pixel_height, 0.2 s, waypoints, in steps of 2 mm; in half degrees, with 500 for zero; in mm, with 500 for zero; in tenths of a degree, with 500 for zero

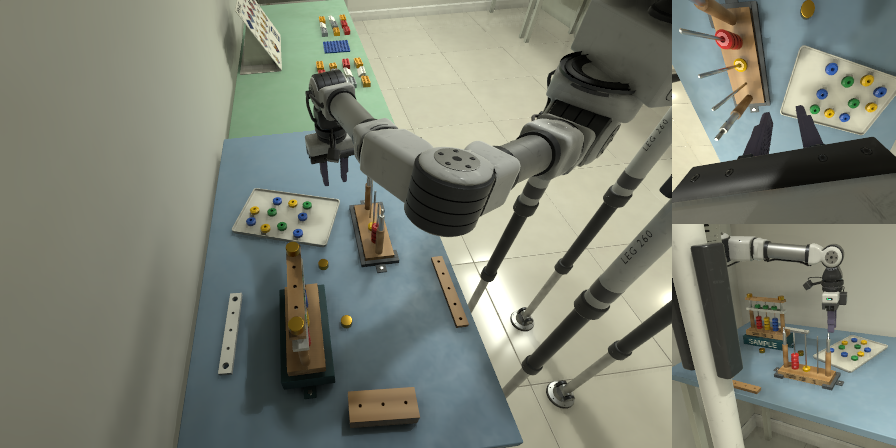R -23 566 652, 1 100 1, -96 1 -28, 34. Base. Camera 1521, -3 75 67, 100 4 0

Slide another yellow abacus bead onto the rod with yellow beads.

R315177467499489501500 B500500500
